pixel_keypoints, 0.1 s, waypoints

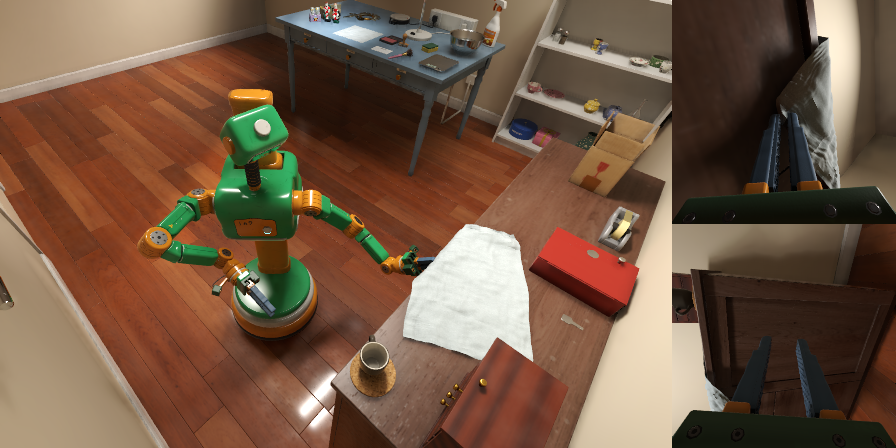R -197 262 1019, 71 67 -23, -23 53 82, 30. L 344 124 1097, 63 -15 -76, -53 -80 -29, 8. Camera 1554, 5 -69 -72

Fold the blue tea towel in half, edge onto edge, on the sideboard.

R408586498435624499434631499 L576558498603552499606558497
